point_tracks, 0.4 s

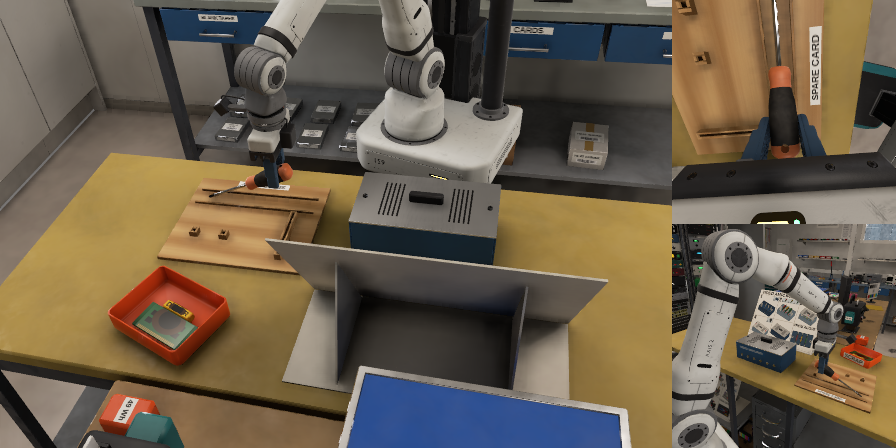R -115 -94 1236, 6 74 67, 22 -66 71, 32. Camera 1712, -7 -74 -67
0: (267.4, 121.9, 1.155)
1: (271.5, 182.8, 1.217)
2: (279.1, 166.4, 1.254)

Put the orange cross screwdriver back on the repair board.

0: (278.2, 144.1, 1.185)
1: (284.7, 197.4, 1.258)
2: (287.5, 191.0, 1.272)
